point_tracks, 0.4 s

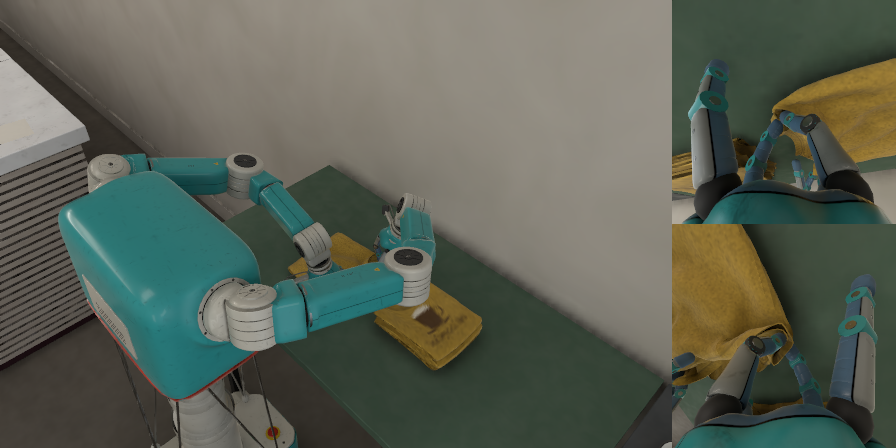R 127 94 1524, -29 60 74, 85 52 -9, 0, tips 0 -6 124, 85 0 118, 0 7 122, -83 0 119. L -14 183 1422, 18 67 72, -89 -20 42, 0, tips 0 3 123, 75 0 122, 0 -8 121, -75 0 122. Base. Camera 1929, -1 -74 -67
0: (398.3, 231.5, 1.435)
1: (378.5, 255.8, 1.525)
2: (384.8, 259.7, 1.523)
3: (0.000, -0.006, 0.124)
4: (0.085, 0.000, 0.118)
5: (0.000, 0.007, 0.122)
6: (-0.083, 0.000, 0.119)
10: (319.9, 266.2, 1.336)
11: (326.0, 294.2, 1.427)
12: (333.0, 296.3, 1.418)
13: (0.000, 0.003, 0.123)
14: (0.075, 0.000, 0.122)
15: (0.000, -0.008, 0.121)
16: (-0.075, 0.000, 0.122)
base: (0.000, 0.000, 0.000)

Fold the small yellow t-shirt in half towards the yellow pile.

0: (399.6, 237.0, 1.428)
1: (376.1, 258.5, 1.517)
2: (382.1, 262.7, 1.517)
3: (0.000, 0.020, 0.103)
4: (0.085, 0.000, 0.117)
5: (0.000, -0.026, 0.093)
6: (-0.086, 0.000, 0.117)
10: (322.8, 265.2, 1.342)
11: (331.2, 291.6, 1.434)
12: (338.2, 293.5, 1.425)
13: (0.000, -0.022, 0.103)
14: (0.076, 0.000, 0.122)
15: (0.000, 0.023, 0.096)
